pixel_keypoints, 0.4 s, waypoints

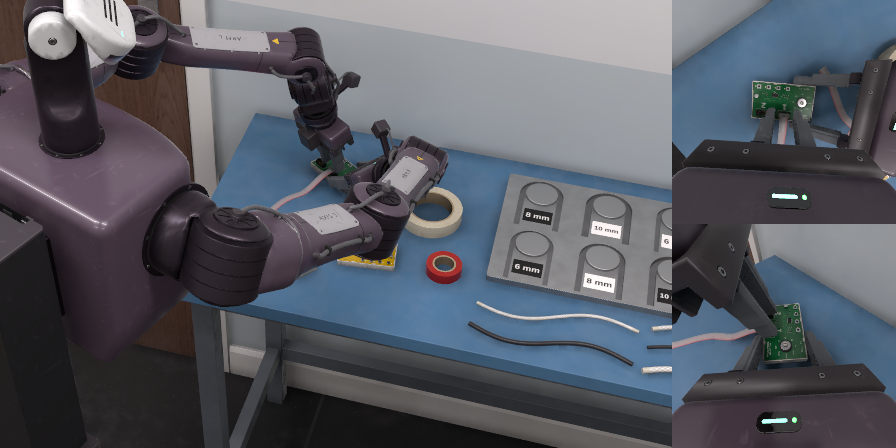R 24 -93 2104, -54 -4 84, 77 -42 47, 60. L -6 -118 2090, 18 59 79, 64 54 -55, 25. Base. Camera 1398, 2 -72 -69

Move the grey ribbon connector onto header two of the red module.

R548425500499434502524415498 L484341500504415499487393501 B500500500
